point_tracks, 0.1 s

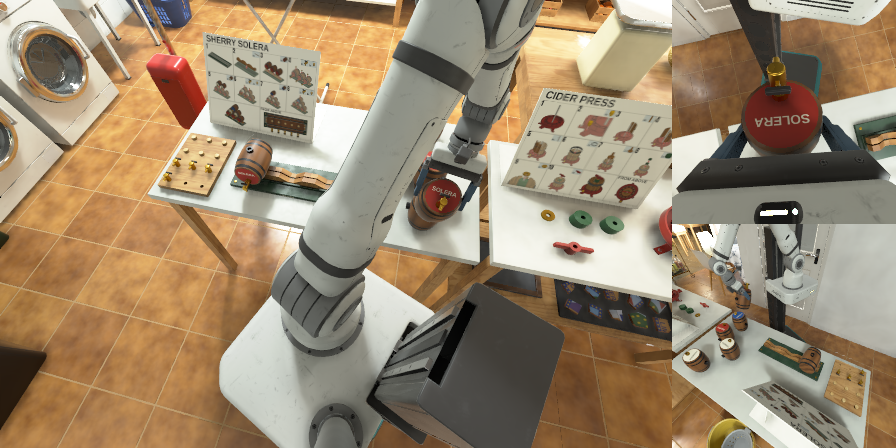R 248 -64 716, -19 77 61, -93 -34 14, 98. Base. Head -55 61. Camera 833, 0 -49 -87
0: (460.6, 150.8, 0.642)
1: (462.5, 204.6, 0.708)
2: (414.7, 188.6, 0.724)
base: (0.000, 0.000, 0.000)
head: (-0.960, 1.064)

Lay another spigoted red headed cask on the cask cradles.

0: (444.1, 140.4, 0.637)
1: (445.8, 188.2, 0.724)
2: (404.0, 172.0, 0.742)
